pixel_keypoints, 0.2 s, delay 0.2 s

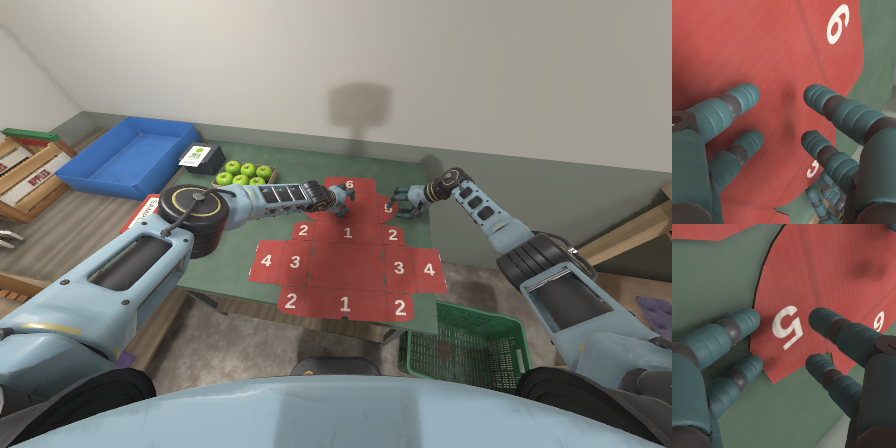R 212 -61 793, -55 23 80, -71 -63 -31, 31, tips 19 -23 131, 19 24 131, -19 24 131, -19 -24 131. L 33 -82 801, 43 -4 90, 45 -85 -26, 28, tips 19 20 131, 19 -24 132, -19 -23 132, -19 21 131. Base. Head 0 55. Camera 639, 0 -58 -82

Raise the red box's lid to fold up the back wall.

R586457508562482508551465504t499497501i500500500m500500500r500498501 L494466513513457508504482514t500500501i500478502m500473501r500500500 B500500500
